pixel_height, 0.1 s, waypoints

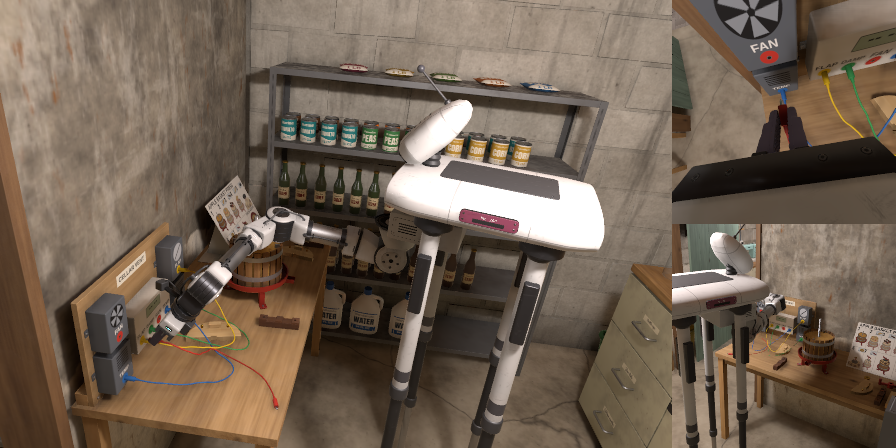R -400 791 954, -61 79 8, 12 -1 99, 12. Base. Camera 993, 4 41 91, 100 -9 0

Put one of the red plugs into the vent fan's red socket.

R137337197500496502488 B500500500
